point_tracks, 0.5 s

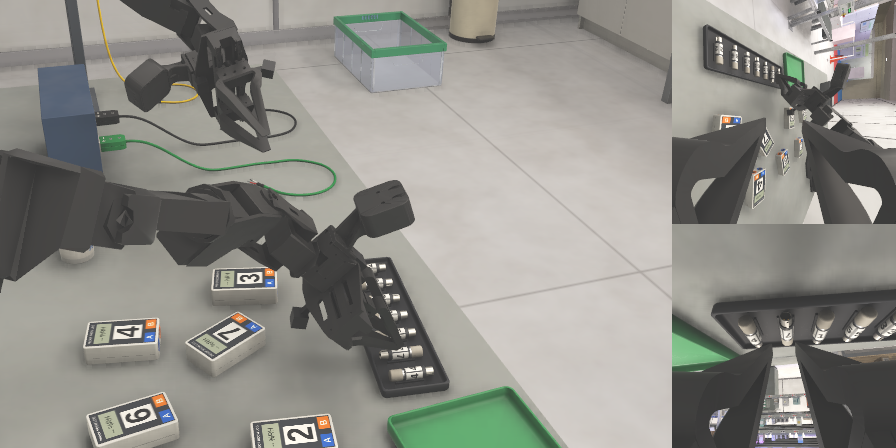R 59 111 837, 66 58 49, -18 -50 84, 19. L -87 -100 936, 46 79 -41, 6 -48 -87, 30. Camera 561, 2 -86 -51
0: (313.8, 267.4, 0.779)
1: (397.2, 344.2, 0.821)
2: (388.0, 320.8, 0.854)
10: (216.6, 60.5, 0.985)
11: (258.1, 122.6, 0.914)
12: (258.9, 147.7, 0.958)

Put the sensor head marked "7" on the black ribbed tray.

0: (289.5, 235.2, 0.721)
1: (383.3, 326.2, 0.754)
2: (369.1, 288.7, 0.805)
10: (216.7, 60.6, 0.985)
11: (258.3, 122.7, 0.914)
12: (259.2, 147.8, 0.958)
